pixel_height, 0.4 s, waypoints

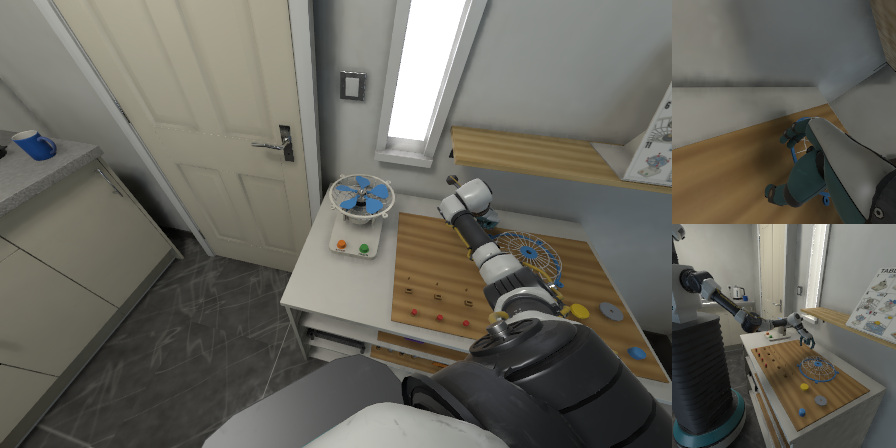R 473 630 551, 0 100 0, 93 0 37, 65, tips 15 7 124, 24 87 126, 7 87 125, -10 40 66, -21 39 59. Base. Head -26 47. Camera 705, 0 74 67, 100 0 0

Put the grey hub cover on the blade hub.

R470227075500499499500t500500500i500501500m500500500r500500500l500500500 B477476457
